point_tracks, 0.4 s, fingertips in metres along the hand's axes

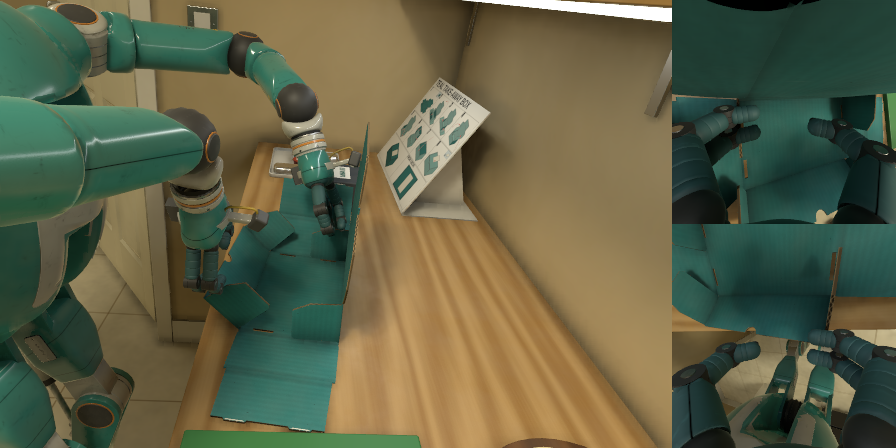R -172 60 669, -4 63 77, -10 77 -63, 46, tips 0 -32 130, 12 31 130, -12 31 130. L -3 18 795, 28 96 6, -14 10 -99, 47, tips 0 32 129, 12 -31 130, -12 -31 131. Base. Camera 466, 11 -88 -46
0: (203.2, 210.1, 0.577)
1: (224.2, 245.4, 0.690)
2: (212.5, 282.4, 0.648)
3 thumb: (0.000, -0.032, 0.130)
4 index: (0.012, 0.031, 0.130)
5 middle: (-0.012, 0.031, 0.130)
10: (314.4, 167.4, 0.788)
11: (330.7, 235.7, 0.762)
12: (336.0, 231.2, 0.828)
13 thumb: (0.000, 0.032, 0.129)
14 index: (0.012, -0.031, 0.130)
15 middle: (-0.012, -0.031, 0.131)
base: (0.000, 0.000, 0.000)

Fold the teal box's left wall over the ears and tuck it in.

0: (240.8, 217.2, 0.576)
1: (248.1, 250.1, 0.690)
2: (236.9, 287.8, 0.648)
5 middle: (-0.012, 0.032, 0.130)
10: (314.1, 174.2, 0.797)
11: (329.5, 242.1, 0.767)
12: (334.8, 237.6, 0.837)
14 index: (0.012, -0.032, 0.130)
15 middle: (-0.012, -0.040, 0.135)
